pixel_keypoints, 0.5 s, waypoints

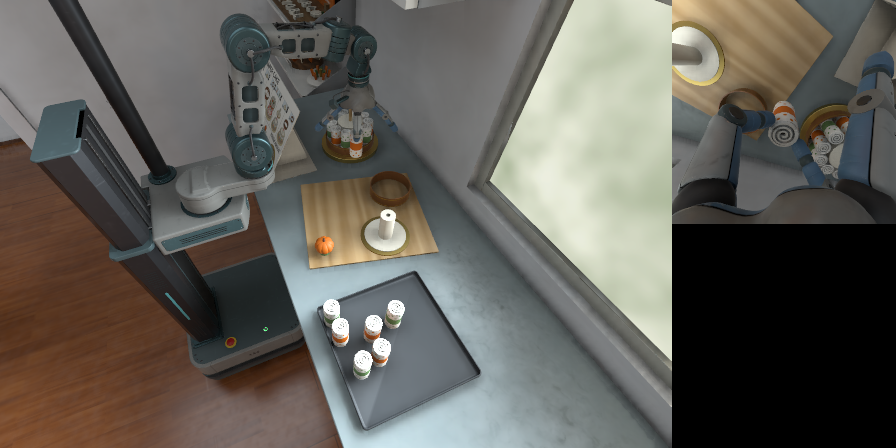R 65 -293 1052, 2 63 78, 3 -78 63, 38, tips 0 -29 157, 120 0 141, 0 29 158, -118 0 143. Base. Camera 1683, -2 -63 -78

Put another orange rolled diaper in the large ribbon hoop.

R501260616503316612500306601t500501500i500500500m500497499r500500500 B500500500
